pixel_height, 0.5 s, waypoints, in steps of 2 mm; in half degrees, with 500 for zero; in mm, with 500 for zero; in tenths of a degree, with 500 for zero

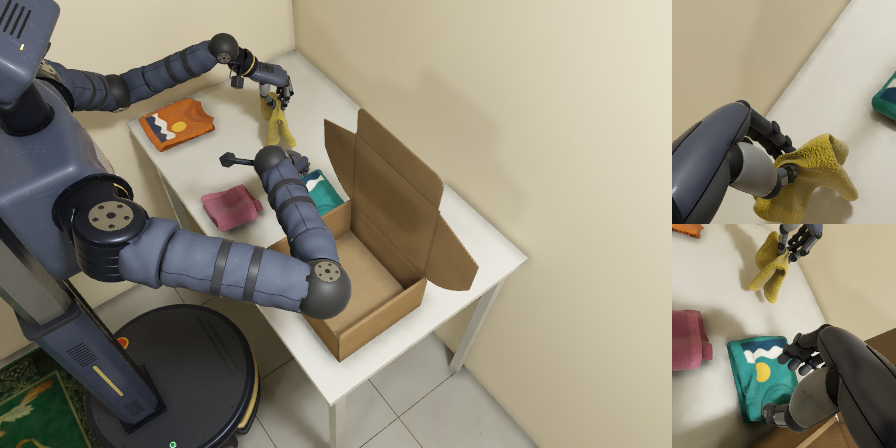R -122 975 815, 0 100 0, 16 0 99, 50, tips 15 14 125, 21 79 126, 4 79 126, -12 80 122, -27 82 109. L -155 999 1122, 7 100 2, -98 8 -19, 6, tips 12 -32 124, 21 -53 125, 4 -53 126, -13 -48 122, -27 -50 110. Base. Camera 1933, 0 81 59, 100 0 0

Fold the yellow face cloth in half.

R284185479500501500501t500499500i500500500m500500500r499500500l500500500 L287102466501472497494t504488497i499505498m501503498r500499499l500501500 B500500501
